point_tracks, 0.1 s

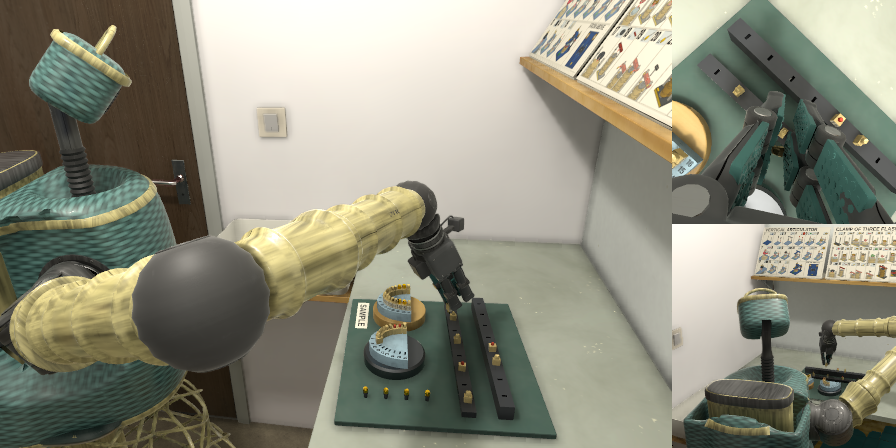R 234 137 946, 47 72 51, 36 37 -86, 12. Base. Camera 646, -4 -91 -40
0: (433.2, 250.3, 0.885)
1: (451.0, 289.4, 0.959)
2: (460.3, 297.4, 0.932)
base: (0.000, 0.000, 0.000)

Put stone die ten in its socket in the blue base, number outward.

0: (418.4, 249.1, 0.891)
1: (444.0, 294.6, 0.944)
2: (446.5, 300.2, 0.926)
